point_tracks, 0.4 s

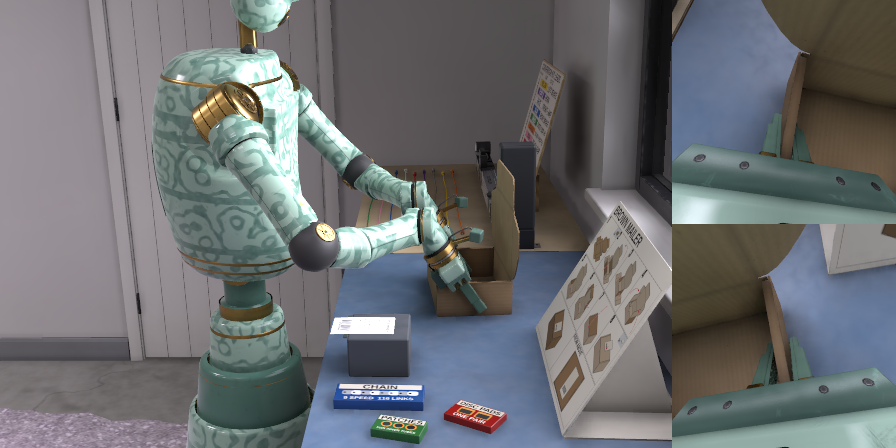R 298 166 1814, 60 77 21, -2 28 -96, 17. L 302 103 2033, 59 77 22, -2 29 -96, 9. Base. Camera 702, -4 -96 -28
0: (445.0, 258.8, 1.789)
1: (476.8, 299.5, 1.832)
2: (479.2, 306.1, 1.796)
10: (435.0, 227.3, 2.006)
11: (465.0, 269.1, 2.019)
12: (463.5, 264.9, 2.047)
base: (0.000, 0.000, 0.000)

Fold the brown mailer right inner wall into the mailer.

0: (442.9, 256.1, 1.784)
1: (474.4, 295.4, 1.836)
2: (477.7, 305.3, 1.782)
10: (434.1, 230.5, 2.007)
11: (464.9, 271.0, 2.023)
12: (464.0, 268.0, 2.042)
